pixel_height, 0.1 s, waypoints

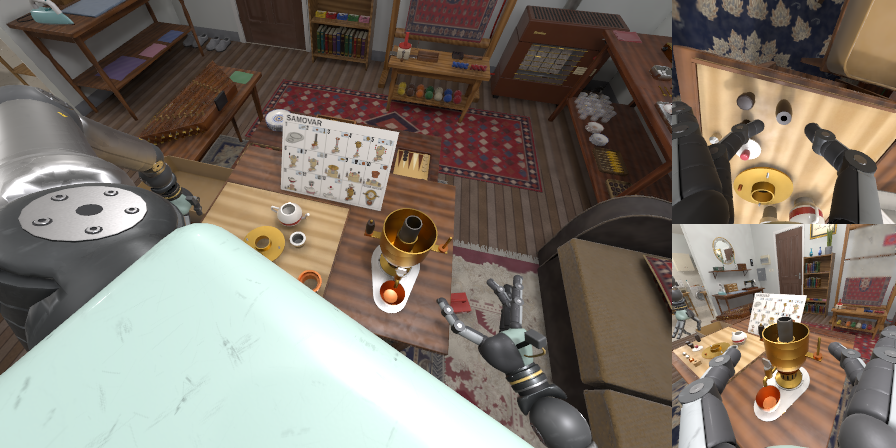R 283 559 171, -33 9 94, 94 -1 34, 103, tips 0 -61 145, 23 102 130, 0 60 147, -23 102 129. L -489 779 504, 1 100 0, 10 0 100, 47, tips 0 33 145, 23 -100 131, 0 -31 147, -23 -97 134. Base. Head 35 58. Camera 870, 0 85 53, 100 0 0

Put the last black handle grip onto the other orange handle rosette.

R469294310500500500501t500500500i500499500m500500500r500501499 L199225054500500501468t500483500i500497497m500517500r500495495 B500500500 E499500
